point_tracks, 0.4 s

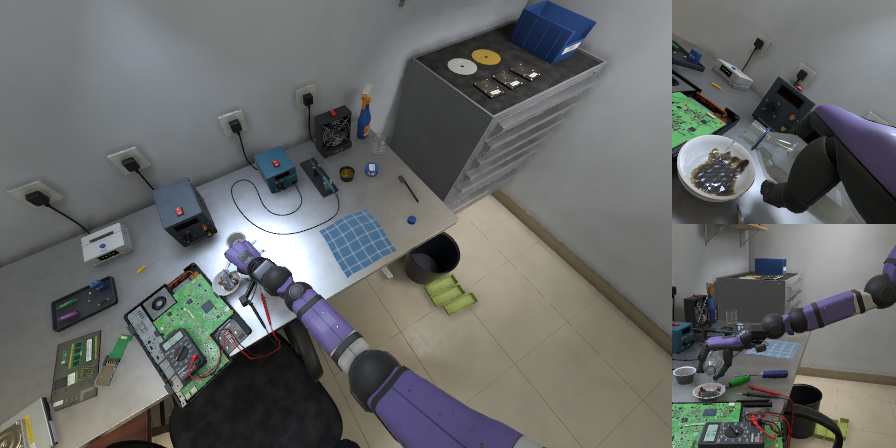R -317 117 844, -42 23 88, -66 -74 -12, 30, tips 17 14 122, 20 65 123, 2 54 125, -12 57 119, -27 66 108. Base. Camera 844, 0 -51 -86
0: (237.7, 255.6, 0.739)
1: (239.5, 266.2, 0.847)
2: (228.2, 254.6, 0.841)
3: (0.017, 0.014, 0.122)
4: (0.020, 0.065, 0.123)
5: (0.002, 0.054, 0.125)
6: (-0.012, 0.057, 0.119)
7: (-0.027, 0.066, 0.108)
base: (0.000, 0.000, 0.000)

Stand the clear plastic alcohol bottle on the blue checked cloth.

0: (239.8, 252.1, 0.738)
1: (236.3, 264.3, 0.839)
2: (228.7, 255.7, 0.835)
3: (0.016, 0.032, 0.118)
4: (0.020, 0.047, 0.118)
5: (0.004, 0.043, 0.120)
6: (-0.012, 0.055, 0.118)
7: (-0.028, 0.066, 0.108)
